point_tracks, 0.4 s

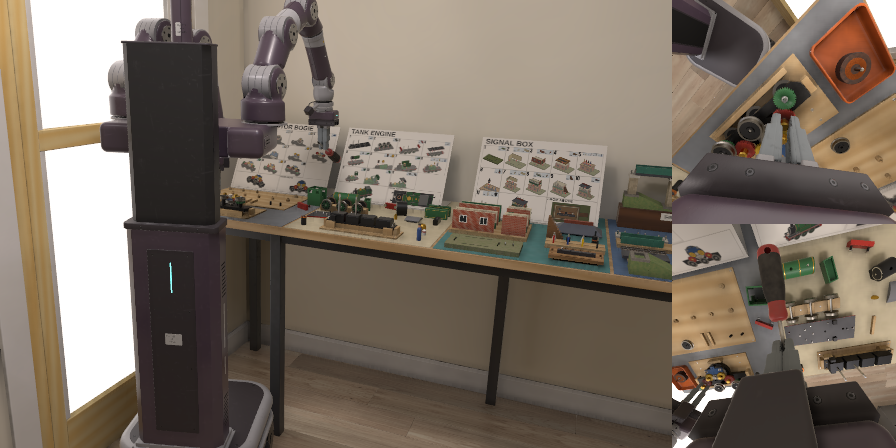R -42 -273 2094, 0 95 32, 92 12 -36, 5. L -417 -120 2085, -3 97 25, -26 -25 93, 12. Base. Camera 507, 3 -97 -26
0: (322.6, 110.0, 2.055)
1: (319.6, 144.4, 2.098)
2: (326.2, 144.9, 2.089)
10: (214.5, 154.1, 2.055)
11: (214.8, 187.6, 2.100)
12: (215.5, 189.4, 2.070)
base: (0.000, 0.000, 0.000)

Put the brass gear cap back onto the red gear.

0: (322.6, 110.0, 2.055)
1: (320.2, 144.4, 2.098)
2: (325.5, 144.8, 2.090)
10: (214.6, 155.8, 2.056)
11: (215.1, 189.6, 2.096)
12: (215.5, 190.7, 2.077)
